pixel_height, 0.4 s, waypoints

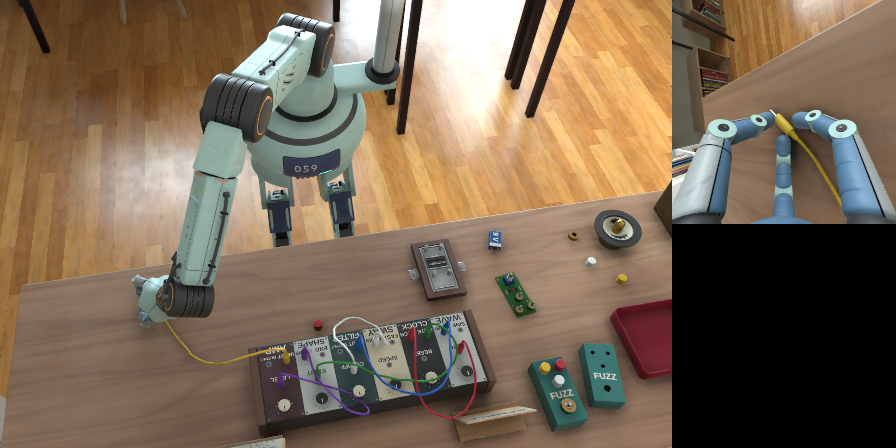R -388 1181 672, -53 74 41, 59 67 -45, 24, tips 0 -20 146, 17 9 146, -18 9 146. Base. Camera 1199, 1 80 60, 100 -1 0

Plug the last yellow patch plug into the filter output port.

R148300013500500500492t500505501i496498501m503499501 B500500500
